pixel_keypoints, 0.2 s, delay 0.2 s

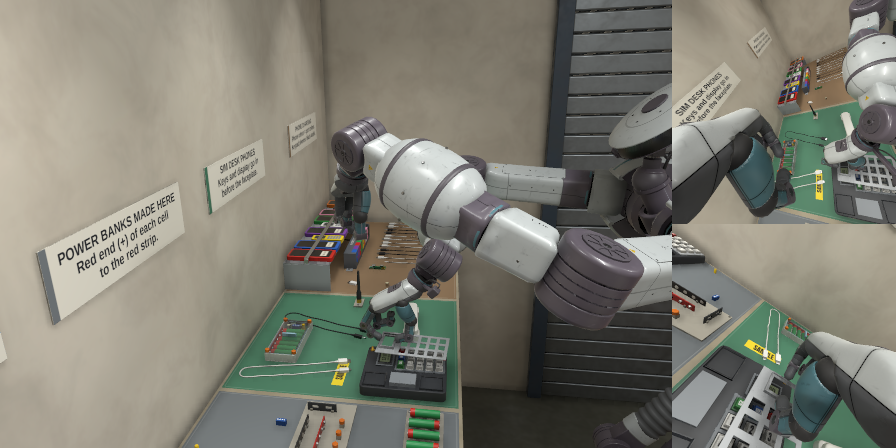R 132 292 1352, 2 94 33, -96 -7 26, 18, tips 26 31 134, 26 83 136, 9 55 79. L 38 28 1167, 4 95 31, 31 28 -91, 10, tips 24 -37 133, 26 -80 136, 9 -55 93. Base. Camera 773, -4 -95 -31

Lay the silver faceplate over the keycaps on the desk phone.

R548613490552678491544677487t500511495i502489496m500499501 L514438501t500500500i500500500m500500500 B500500500
